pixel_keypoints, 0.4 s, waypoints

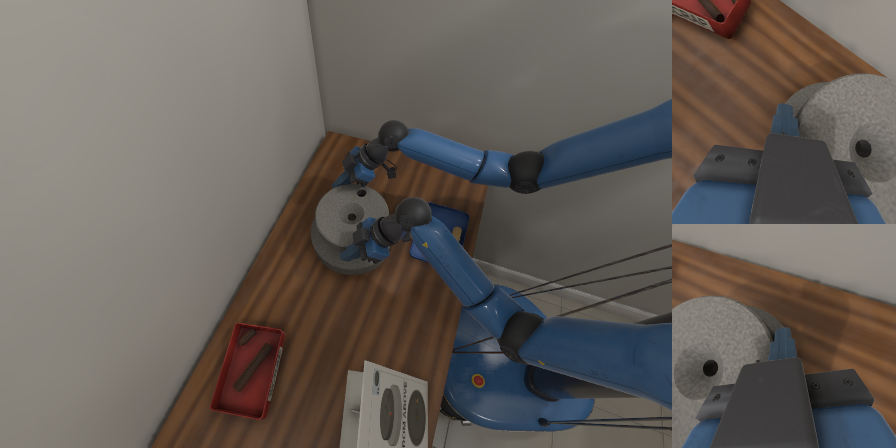R 6 -110 912, -60 48 64, -15 -86 49, 0. L 28 83 805, -60 45 66, -9 -85 51, 0. Base. Camera 861, -8 -49 -87

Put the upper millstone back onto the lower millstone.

R528412493502453492501445493 L542506509509529510510544506 B500500500
